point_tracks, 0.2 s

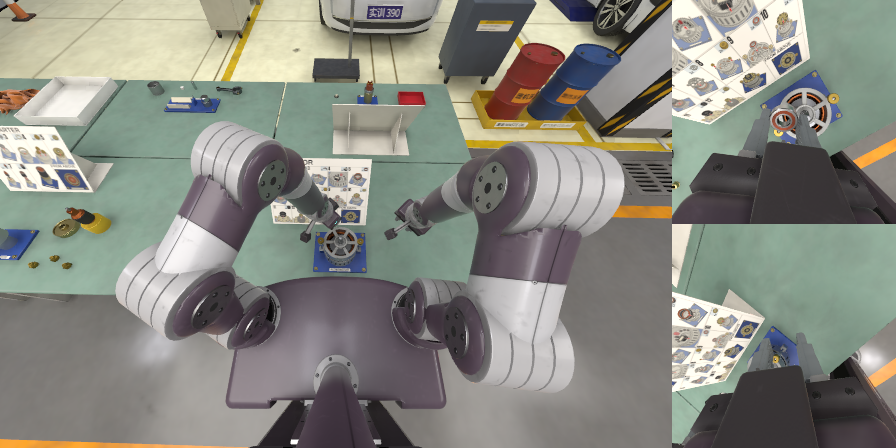R 220 -6 717, 4 12 99, 69 71 -11, 35. L -17 -20 762, 18 13 98, 72 66 -22, 38. Base. Head 0 62. Camera 909, 0 -47 -88
0: (415.7, 215.4, 0.598)
1: (397.4, 214.9, 0.720)
2: (410.0, 227.2, 0.714)
10: (321.6, 210.6, 0.645)
11: (336.2, 222.7, 0.755)
12: (323.9, 211.6, 0.768)
base: (0.000, 0.000, 0.000)
head: (0.001, 1.081)

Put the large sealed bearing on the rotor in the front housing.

0: (415.8, 215.5, 0.598)
1: (397.4, 214.9, 0.720)
2: (410.0, 227.2, 0.714)
10: (326.7, 210.4, 0.650)
11: (338.1, 224.7, 0.760)
12: (328.4, 215.3, 0.772)
head: (0.000, 1.081)
